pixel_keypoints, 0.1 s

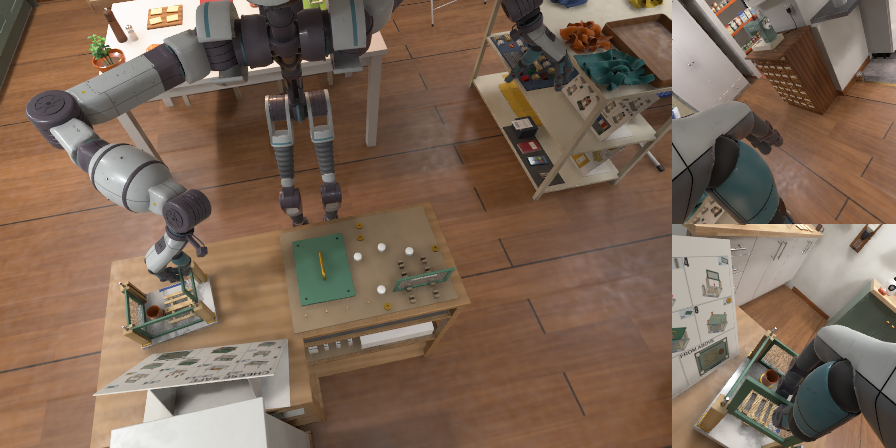R -431 136 1069, 7 49 87, -92 37 -13, 1, tips 21 48 153, 30 70 154, 6 69 152. L 604 -435 1171, 5 51 86, -96 -21 18, 119, tips 22 14 152, 30 -130 154, 6 -130 154. Base. Camera 1210, -4 -52 -86

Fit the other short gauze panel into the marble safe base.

R324540506347568503343571504t501510497i500494498m500496499 L713232500 B500500500
